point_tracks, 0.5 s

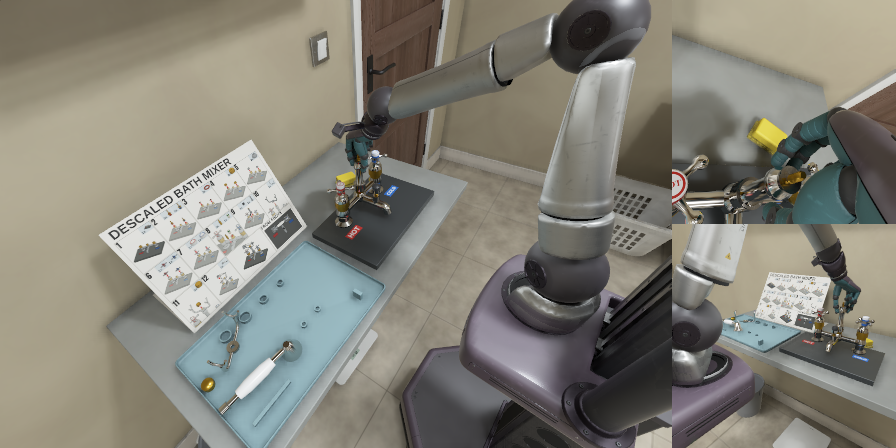R 64 -169 880, 10 71 70, -42 -61 68, 31, tips 13 23 124, 23 69 126, 6 70 125, -10 42 56, -22 42 51. Base. Camera 1504, -9 -70 -71
0: (355.3, 124.0, 0.796)
1: (361.8, 167.9, 0.863)
2: (353.4, 159.2, 0.897)
3: (0.013, 0.023, 0.124)
4: (0.023, 0.069, 0.126)
5: (0.006, 0.070, 0.125)
6: (-0.010, 0.042, 0.056)
7: (-0.022, 0.042, 0.051)
base: (0.000, 0.000, 0.000)

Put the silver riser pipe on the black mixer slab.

0: (355.6, 123.5, 0.796)
1: (366.6, 162.5, 0.877)
2: (348.1, 163.0, 0.884)
3: (0.013, 0.024, 0.124)
4: (0.023, 0.071, 0.126)
5: (0.006, 0.070, 0.124)
6: (-0.010, 0.042, 0.058)
7: (-0.022, 0.041, 0.053)
